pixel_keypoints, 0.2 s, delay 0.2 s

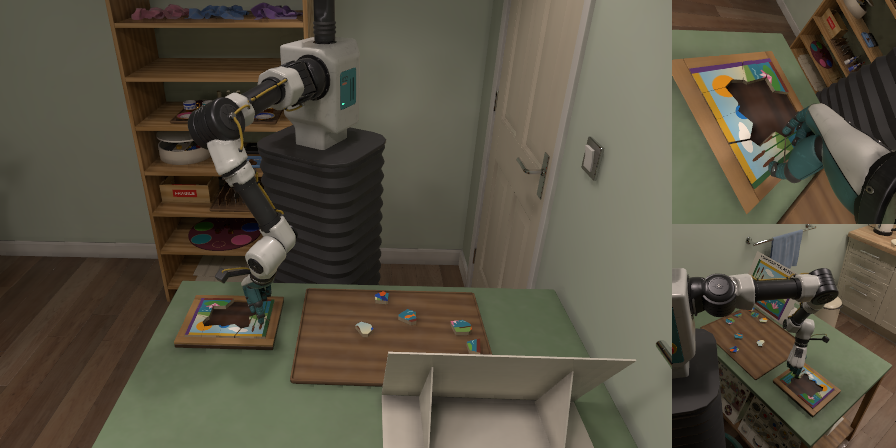R -206 232 1348, 9 93 35, -44 -27 85, 32, tips 15 14 124, 14 79 125, 7 43 74, -10 40 66, -22 39 59. Base. Camera 898, -1 -88 -48

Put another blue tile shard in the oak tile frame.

R428564494436634491432619498t500497500i500503500m500500500r500500500l500500499 B500500500
